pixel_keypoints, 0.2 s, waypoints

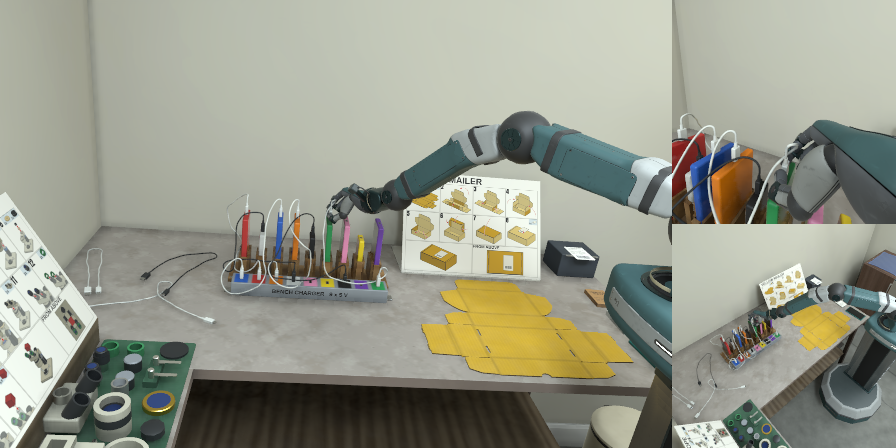R -22 -19 1482, -72 60 36, -7 -58 81, 1, tips 18 36 107, 18 59 109, 7 45 62. Base. Camera 707, 10 -93 -37

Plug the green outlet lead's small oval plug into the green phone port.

R524447499491491502490486497t501512493i502489493m500500500 B500500500
